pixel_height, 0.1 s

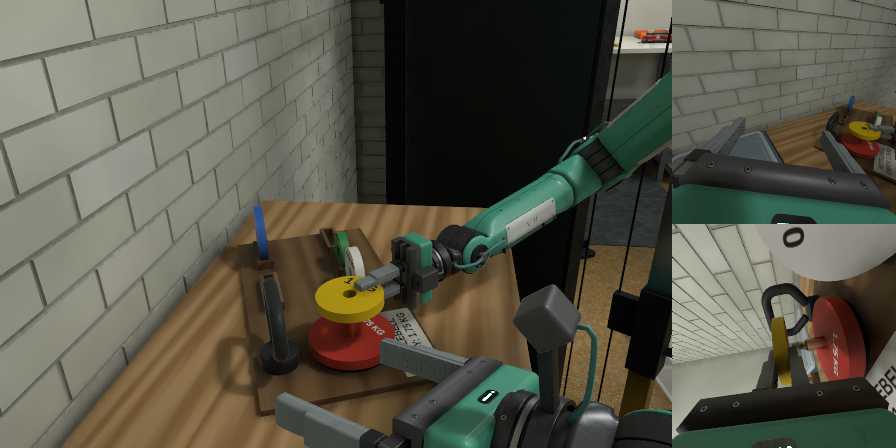R 21 454 726, -83 3 -55, 2 100 1, 16. L -3 278 322, -78 11 62, 62 22 75, 110. Base. Camera 558, -2 42 91, 100 5 0

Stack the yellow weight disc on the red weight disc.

R363295096498499502484 L349380281500500500500 B500500500
